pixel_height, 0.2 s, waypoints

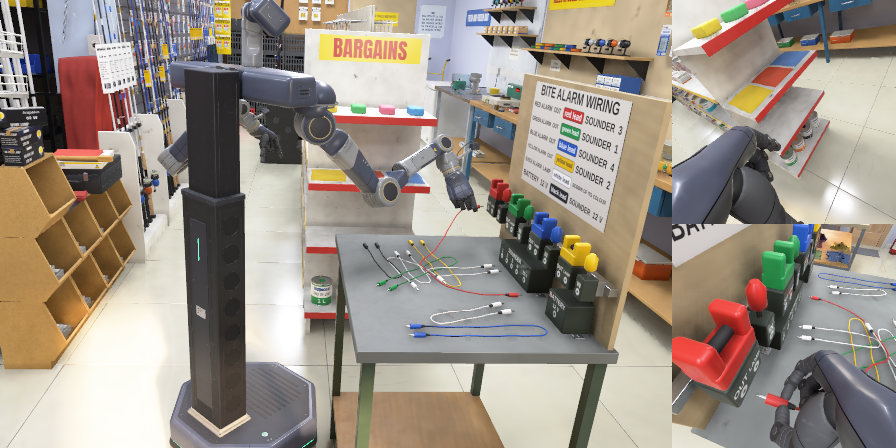R 483 541 1743, 49 85 21, 6 21 -98, 0, tips 18 36 106, 19 57 108, 6 46 62, -10 44 55, -22 42 50. L -227 480 2107, 22 97 -14, -52 0 -85, 72, tips 15 12 123, 15 -106 124, 6 -44 74, -10 -40 66, -21 -39 59. Base. Camera 661, 2 33 94, 100 -5 0

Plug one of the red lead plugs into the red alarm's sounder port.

R474208120499504508501t501509496i501492495m500500500r500500500l500500500 L271157181501501500500t500500500i500500500m500500500r500500500l499500500 B500500500
